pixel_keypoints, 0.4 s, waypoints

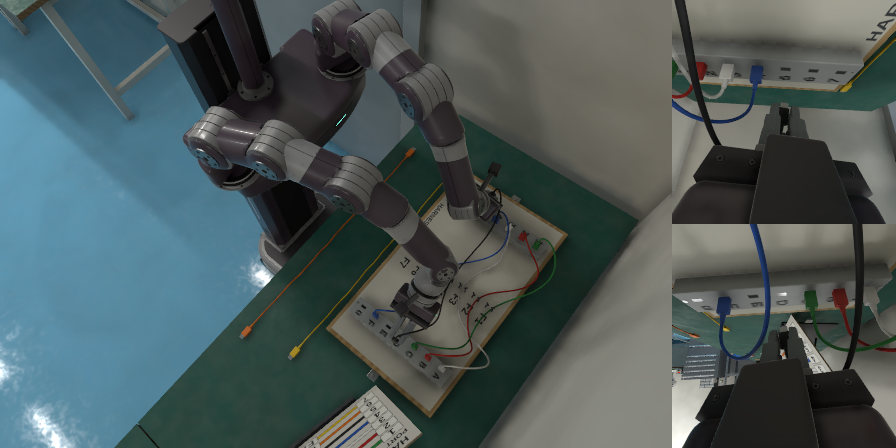R 146 258 1188, -32 78 53, 82 51 -26, 15. L 391 -66 1308, 49 -11 86, -68 -67 30, 15. Base. Camera 1305, -10 -42 -90

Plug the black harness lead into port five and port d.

R585606522562656521569663523 L634478515642470513649477516 B500500500
